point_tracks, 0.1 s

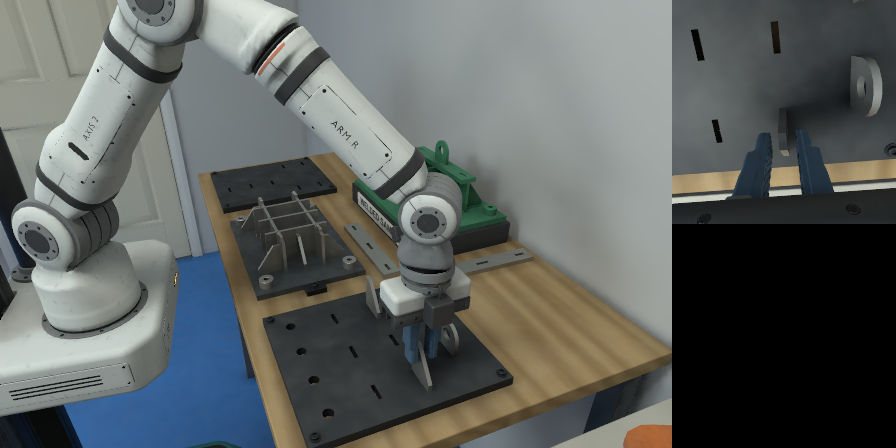R 120 178 661, 3 88 48, 94 -19 29, 20. Base. Camera 527, -3 -88 -48
0: (424.8, 279.2, 0.604)
1: (407.5, 353.0, 0.655)
2: (432.3, 345.4, 0.667)
base: (0.000, 0.000, 0.000)

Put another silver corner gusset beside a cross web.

0: (424.4, 287.4, 0.610)
1: (407.3, 359.9, 0.661)
2: (431.9, 352.2, 0.673)
